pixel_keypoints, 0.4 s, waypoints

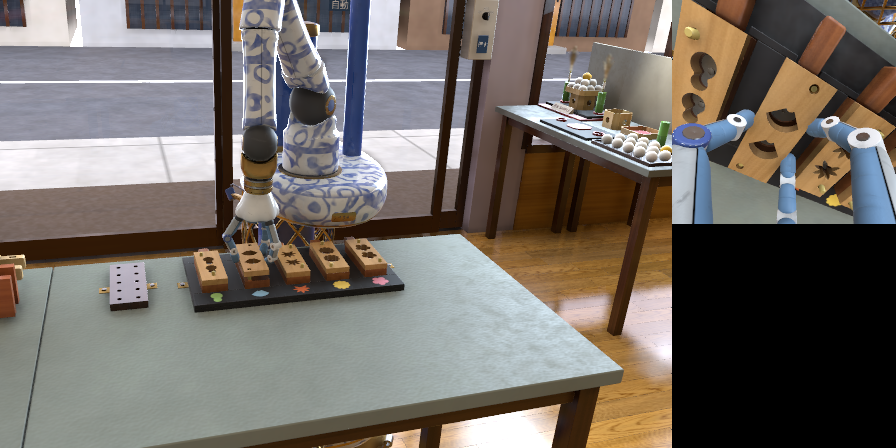R -173 68 1433, -7 92 37, 95 -4 30, 55, tips 0 -42 147, 25 20 145, -25 20 144. Base. Camera 664, 5 -93 -37

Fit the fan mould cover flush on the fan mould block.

R422477506407554505432554502t500526493i488483493m512484494 B500500500
